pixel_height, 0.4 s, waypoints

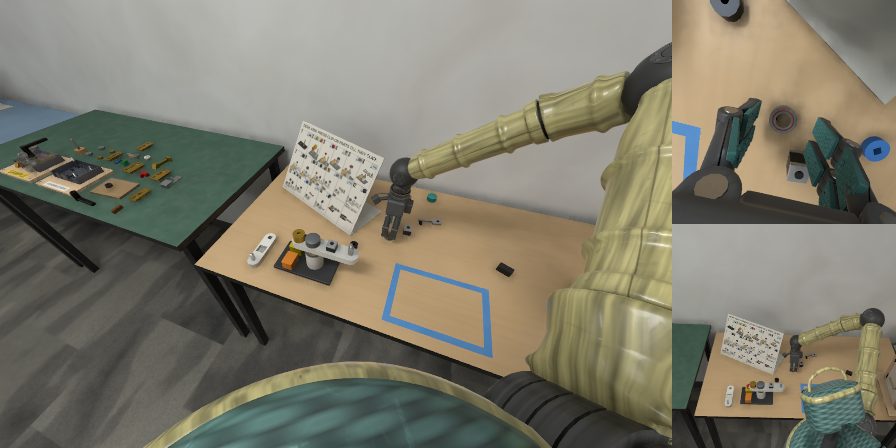R 198 646 629, -1 100 1, 36 0 93, 62. Base. Head -16 45. Camera 697, 0 71 71, 100 0 0

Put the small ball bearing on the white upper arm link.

R390229039500500499497 B500500500 E501500
